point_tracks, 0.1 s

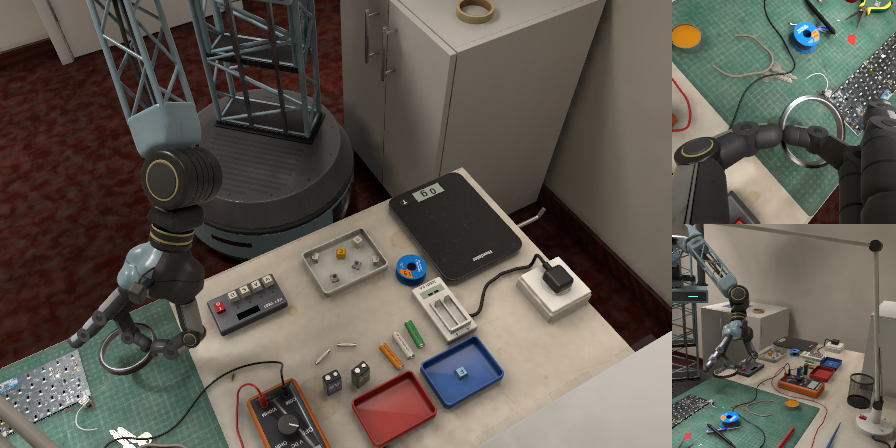R -282 190 906, -26 92 30, -95 -30 10, 0, tips 0 -14 158, 30 101 174, 0 8 160, -30 103 173. Camera 1657, -3 -62 -78
0: (162.2, 278.0, 0.869)
1: (154.7, 350.6, 0.905)
2: (142.5, 346.3, 0.907)
3: (0.000, -0.014, 0.158)
4: (0.030, 0.101, 0.174)
5: (0.000, 0.008, 0.160)
6: (-0.030, 0.103, 0.173)

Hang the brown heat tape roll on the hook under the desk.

0: (159.2, 271.6, 0.856)
1: (151.7, 345.5, 0.892)
2: (139.4, 341.3, 0.894)
3: (0.000, -0.009, 0.156)
4: (0.030, 0.107, 0.170)
5: (0.000, 0.001, 0.156)
6: (-0.030, 0.099, 0.175)
